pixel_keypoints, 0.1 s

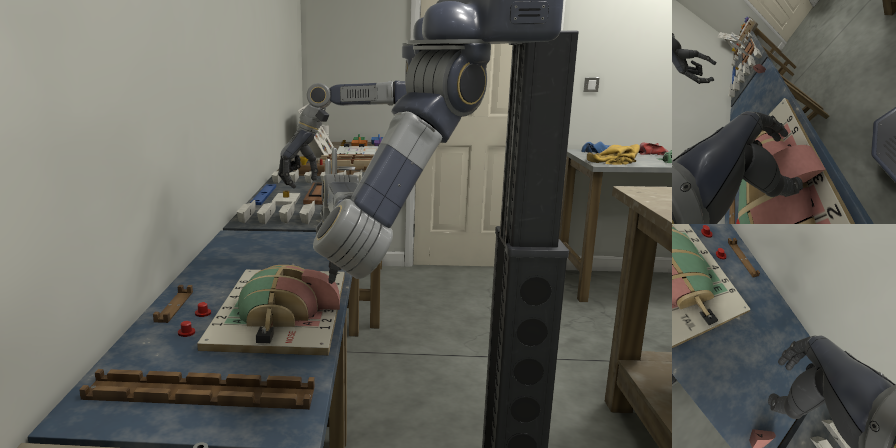R -94 -125 1723, 26 91 33, -93 32 -17, 47, tips 15 16 124, 24 77 125, 6 77 125, -10 40 66, -21 40 59. L -4 102 1355, -18 94 29, -9 28 -96, 67, tips 15 -5 124, 24 -87 126, 6 -88 125, -10 -40 64, -21 -39 59. Base. Camera 553, -1 -96 -27

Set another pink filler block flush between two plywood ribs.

R454372500475428500456437501i500501500m500499500r500500500l500500500 L522506514502589511506567515t500500500i500500500m500500500r500500501l500500501 B500500500
